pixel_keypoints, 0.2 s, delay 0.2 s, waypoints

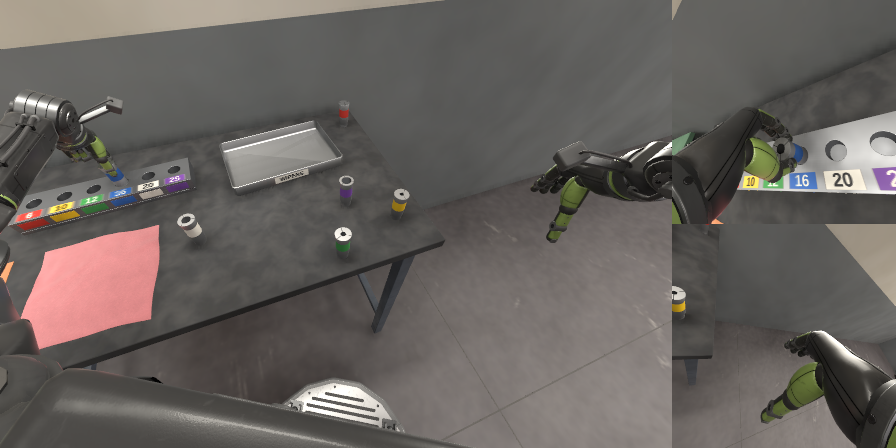R 379 -26 482, 1 61 80, 25 -77 58, 96, tips 15 -12 123, 21 106 124, 4 106 125, -13 107 122, -28 104 102. L -576 -144 680, -2 62 79, 68 59 -44, 23, tips 15 -26 124, 24 -64 125, 6 -64 125, -10 -43 56, -22 -42 51. Base. Head 10 52. Camera 542, 0 -61 -79

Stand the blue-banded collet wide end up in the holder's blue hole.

R758397499716515498701444500 L242355511278423514275414504t502477493i498513496m500511495r500500500l500500500 B500500500 E499500
